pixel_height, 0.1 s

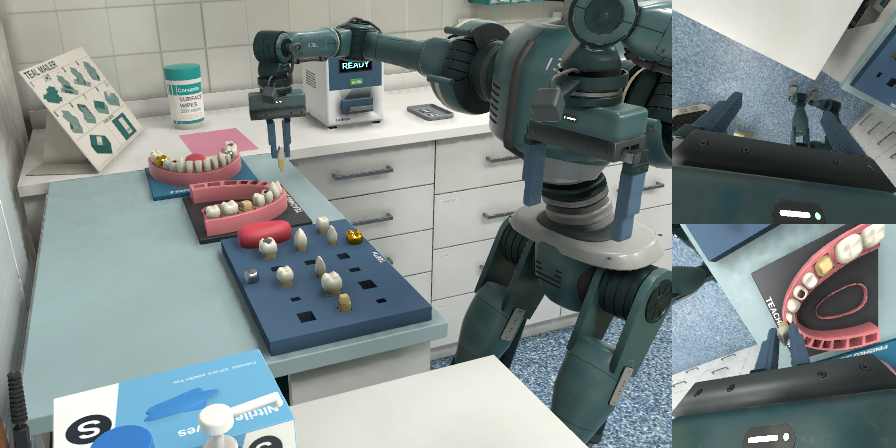R -127 391 1296, 1 100 -1, -99 0 -17, 15. L 252 279 666, 0 100 0, -52 0 85, 110. Base. Camera 530, -1 40 92, 100 3 0

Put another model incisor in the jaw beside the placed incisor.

R276149136501501500485 L574210251
